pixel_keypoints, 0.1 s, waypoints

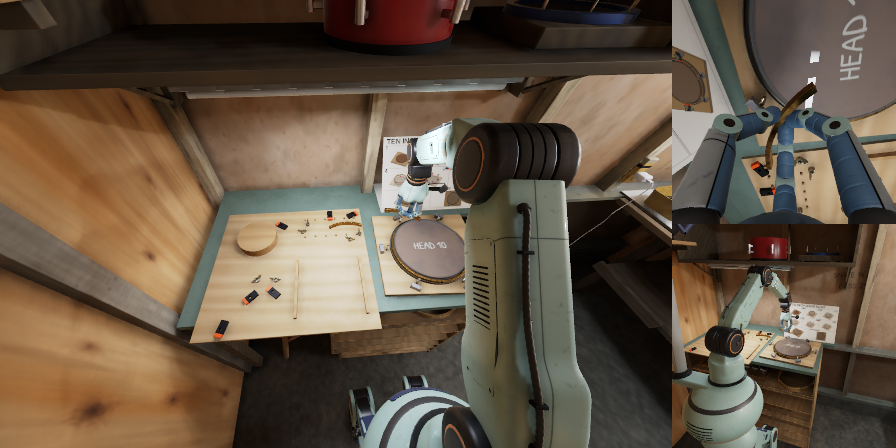R 261 -40 808, 9 63 77, -59 66 -47, 4, tips 0 -12 147, 6 6 144, -7 6 144. Base. Head -5 50. Camera 707, 0 -64 -77

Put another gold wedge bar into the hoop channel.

R578444498572480495570484502t500509495i495494496m505495496 B499437500 E500500
